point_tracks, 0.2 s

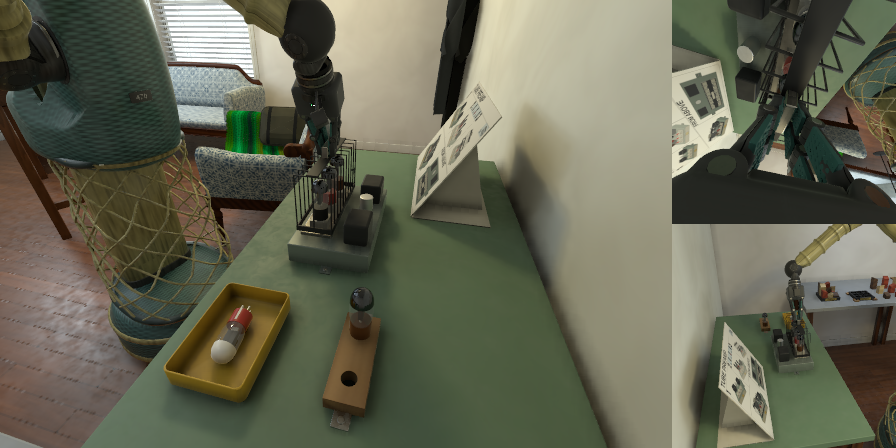R -17 -173 680, 12 50 86, -97 -14 21, 14. Camera 440, 0 -84 -54
0: (317.6, 92.2, 0.576)
1: (334.7, 141.1, 0.676)
2: (319.3, 139.8, 0.683)

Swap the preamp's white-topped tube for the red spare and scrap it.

0: (317.8, 94.8, 0.578)
1: (331.7, 142.8, 0.680)
2: (322.5, 142.0, 0.684)
